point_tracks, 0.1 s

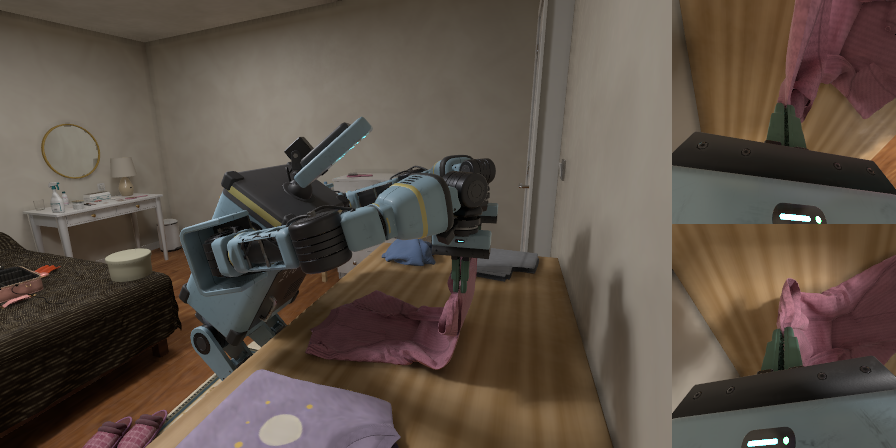R 264 132 790, 5 97 23, -90 -6 43, 4. L 389 62 1046, 5 97 24, -91 -5 42, 2. Base. Camera 1333, -4 -97 -24
0: (460.6, 230.7, 0.762)
1: (464.9, 285.9, 0.785)
2: (453.3, 284.4, 0.796)
10: (474.9, 203.1, 1.017)
11: (469.0, 244.6, 1.051)
12: (477.5, 245.3, 1.041)
base: (0.000, 0.000, 0.000)

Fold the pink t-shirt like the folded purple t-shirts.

0: (464.7, 233.2, 0.759)
1: (470.3, 288.6, 0.781)
2: (457.8, 287.2, 0.792)
10: (478.0, 204.9, 1.015)
11: (472.3, 246.5, 1.048)
12: (481.8, 247.1, 1.037)
